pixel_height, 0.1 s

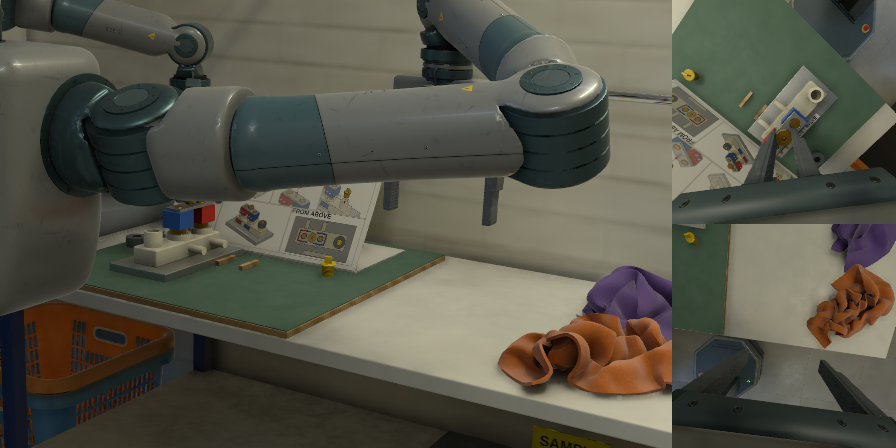R 143 275 1298, 0 100 0, 86 0 -51, 128. L -241 366 1762, 0 100 0, -94 0 -33, 27. Base. Camera 495, 1 23 97, 100 -4 0

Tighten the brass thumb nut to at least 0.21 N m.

R438206220500500500500 L188193129500572500474 B500500500
